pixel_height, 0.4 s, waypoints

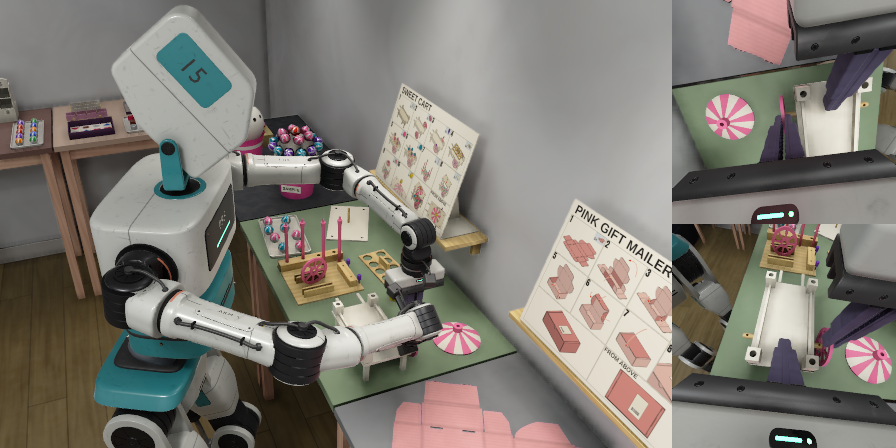R 116 975 1077, -23 76 61, 93 0 36, 0. L 186 969 1131, 0 100 0, -93 0 -36, 5. Base. Camera 1054, 0 52 85, 100 -1 0

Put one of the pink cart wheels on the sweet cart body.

R381344074499500500501 L402327085500500500495 B500500500
